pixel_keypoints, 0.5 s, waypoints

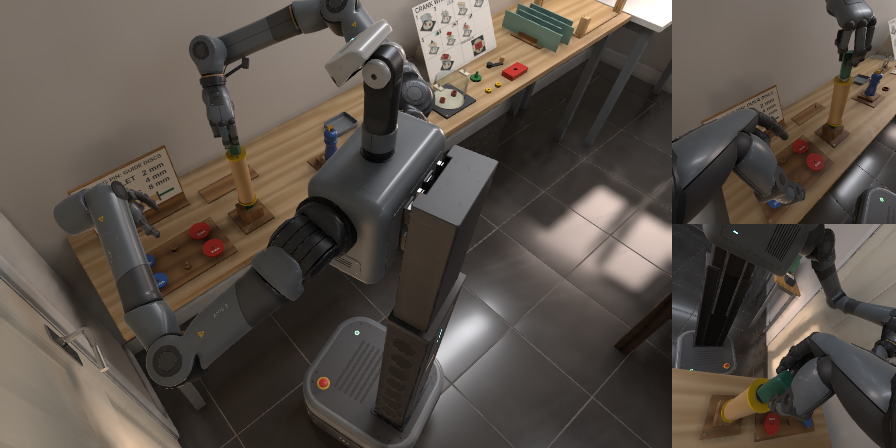R -279 -230 1255, 1 63 78, 21 76 -62, 31, tips 17 20 124, 25 67 125, 6 68 124, -13 42 57. L -442 -9 1133, 43 48 76, 36 68 -64, 46, tips 17 -3 123, 27 -89 125, 6 -44 75, -13 -40 66. Base. Camera 1974, -2 -62 -78

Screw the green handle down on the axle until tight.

R387315501386367494407374509t500496499i501511499m500509500r500498509 L277453500318509498315478502t500500500i500500500m500500499r500500500 B500500500
